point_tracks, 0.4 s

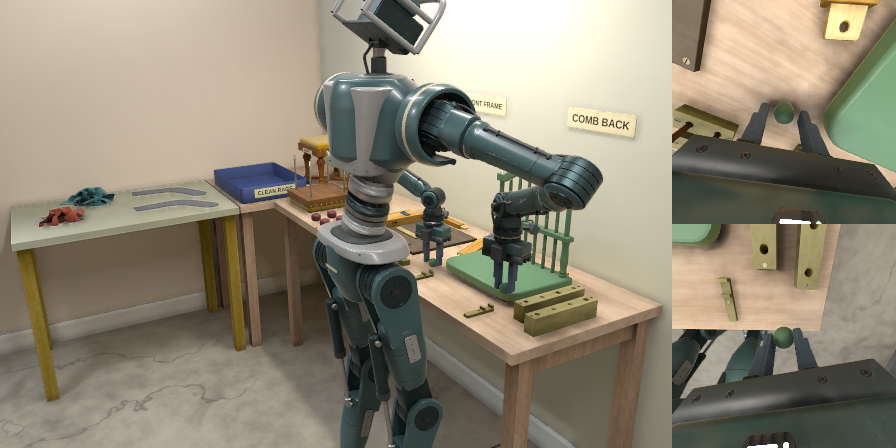R 419 153 1520, 3 96 29, 66 20 -72, 26. L 315 117 1992, 4 95 30, 66 20 -72, 41. Base. Camera 765, -3 -95 -31
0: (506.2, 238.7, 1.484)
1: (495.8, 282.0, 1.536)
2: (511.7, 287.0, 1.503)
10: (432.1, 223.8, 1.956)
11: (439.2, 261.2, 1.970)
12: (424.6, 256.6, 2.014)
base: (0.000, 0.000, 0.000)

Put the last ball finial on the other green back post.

0: (506.2, 238.7, 1.484)
1: (500.0, 283.3, 1.527)
2: (507.4, 285.7, 1.512)
10: (432.4, 223.8, 1.956)
11: (434.6, 259.6, 1.985)
12: (429.6, 258.1, 2.000)
